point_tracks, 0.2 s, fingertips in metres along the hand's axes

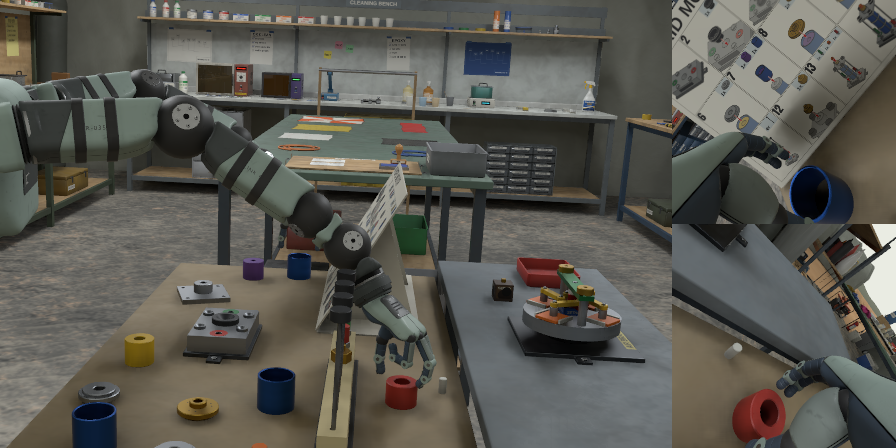R 96 218 1171, -5 98 21, 83 15 -53, 55, tips 13 5 105, 20 71 105, 5 73 105, -8 34 55. L -81 46 1797, -4 98 21, -100 -5 4, 70, tips 13 2 105, 20 -80 105, 5 -81 106, -9 -34 55. Base. Camera 502, 4 -98 -21
0: (406.0, 293.2, 1.146)
1: (378.6, 365.5, 1.191)
2: (423.4, 378.3, 1.151)
3 thumb: (0.013, 0.005, 0.105)
4 index: (0.020, 0.071, 0.105)
5 middle: (0.005, 0.073, 0.105)
6 ring: (-0.008, 0.034, 0.055)
10: (300.7, 190.9, 1.772)
11: (278.9, 242.3, 1.799)
12: (318.8, 244.5, 1.795)
13 thumb: (0.013, 0.002, 0.105)
14 index: (0.020, -0.080, 0.105)
15 middle: (0.005, -0.081, 0.106)
16 ring: (-0.009, -0.034, 0.055)
base: (0.000, 0.000, 0.000)

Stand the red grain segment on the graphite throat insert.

0: (406.1, 302.0, 1.148)
1: (381.3, 373.9, 1.192)
2: (420.3, 385.9, 1.157)
3 thumb: (0.013, 0.010, 0.105)
4 index: (0.020, 0.065, 0.105)
5 middle: (0.005, 0.068, 0.105)
10: (300.8, 190.8, 1.772)
11: (278.7, 242.3, 1.799)
12: (319.0, 244.5, 1.795)
16 ring: (-0.009, -0.034, 0.054)
